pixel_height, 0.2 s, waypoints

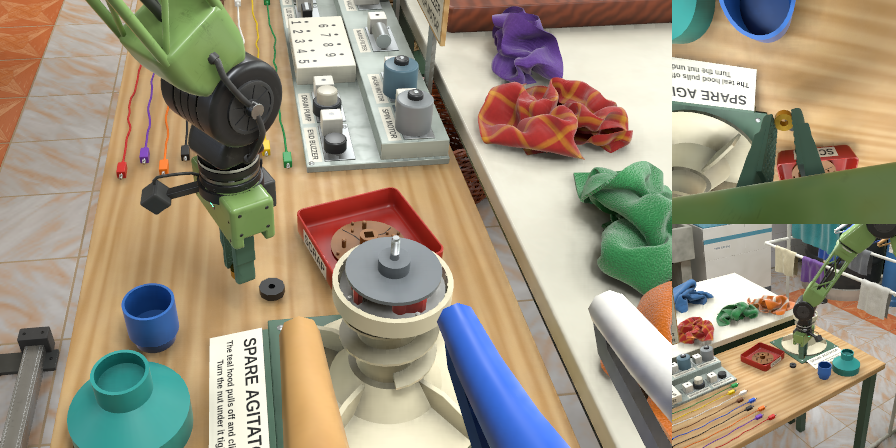R -106 604 642, 0 100 0, -49 0 87, 20. Camera 665, 1 64 77, 100 -1 0

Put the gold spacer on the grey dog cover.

R261256107500500500497
